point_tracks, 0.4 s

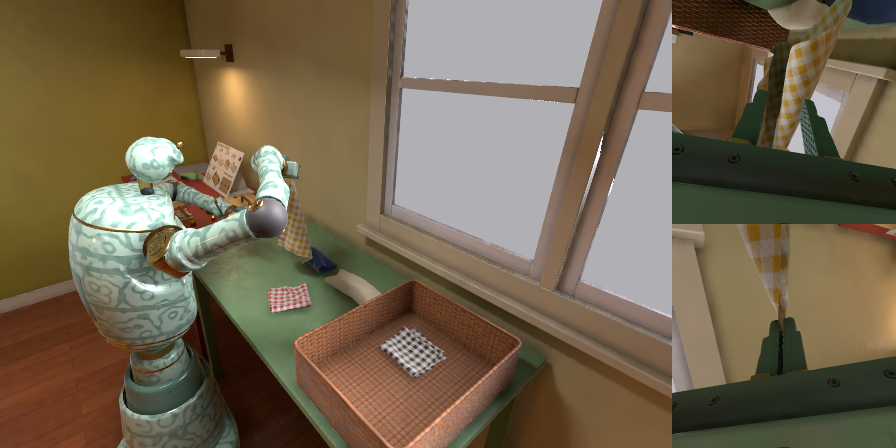R -153 -170 1256, 23 6 97, -97 -11 24, 2. L -298 12 1420, 86 38 -33, 47 -38 79, 36. Base. Camera 819, 0 -90 -43
0: (277.7, 166.8, 1.140)
1: (293.9, 174.4, 1.254)
2: (288.1, 173.9, 1.259)
10: (235.5, 214.7, 1.459)
11: (263.5, 223.4, 1.442)
12: (254.5, 228.9, 1.397)
base: (0.000, 0.000, 0.000)

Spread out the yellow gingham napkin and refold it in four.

0: (277.8, 166.8, 1.140)
1: (293.7, 174.3, 1.254)
2: (288.3, 173.9, 1.258)
